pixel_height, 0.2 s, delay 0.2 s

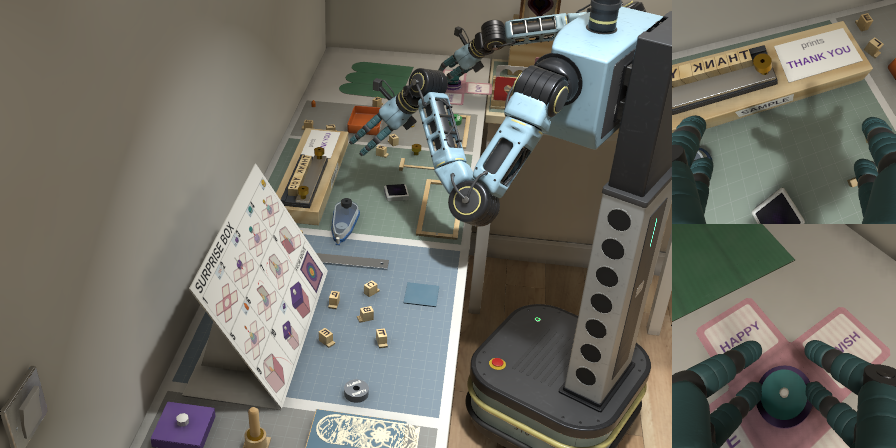R 346 1161 2490, -45 74 50, 74 0 68, 31, tips 19 -24 131, 19 23 131, -19 24 131, -19 -24 131. L 84 1056 1911, -55 77 33, 50 0 86, 112, tips 19 66 131, 19 -66 131, -19 -66 131, -19 66 131. Base. Camera 1208, 0 57 82, 100 0 0

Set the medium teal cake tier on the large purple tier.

R450071045500500500519t500490500i500511500m500501499r500499498 L371133152500500500500
